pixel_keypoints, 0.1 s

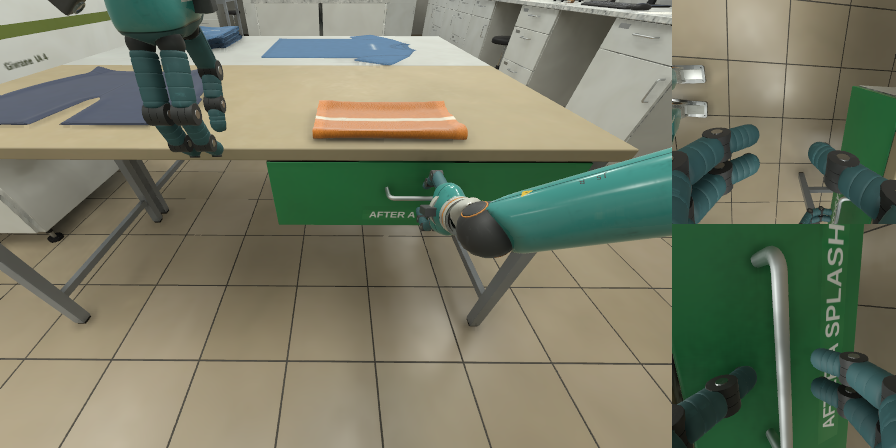R 194 -54 562, 1 -26 97, 1 97 26, 38, tips 0 -28 145, 12 27 146, -12 27 147. L -137 -102 285, 0 67 74, -1 -74 67, 34, tips 0 26 145, 12 -26 146, -12 -25 146. Base. Head 0 43. Camera 438, 0 -73 -68

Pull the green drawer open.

R610478515t500500500i500501500m500500500 L316141500382341505364381495t500501500i500500500m500500500 B500500500
